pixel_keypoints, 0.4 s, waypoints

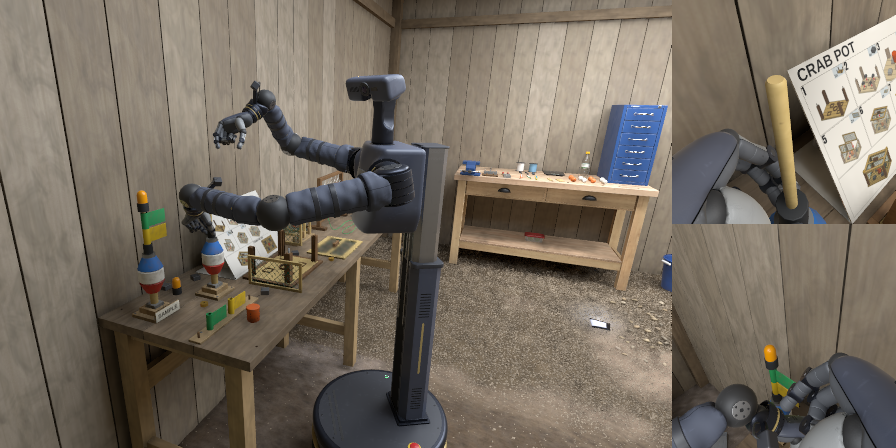R -344 -252 1266, 2 92 -39, -100 0 -5, 33, tips 15 14 124, 15 79 125, 7 44 74, -10 40 66, -21 39 60. L -437 26 1375, 32 73 61, 74 21 -64, 19, tips 15 -30 124, 24 -64 125, 6 -63 125, -10 -43 56, -22 -42 51. Base. Camera 1428, 2 -96 -29

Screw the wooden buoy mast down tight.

R396336500t499501500i500500500m500500500r500500500l500500500 L356471500378513498370508502t500503500i500497500m499498500r500501500l500500501
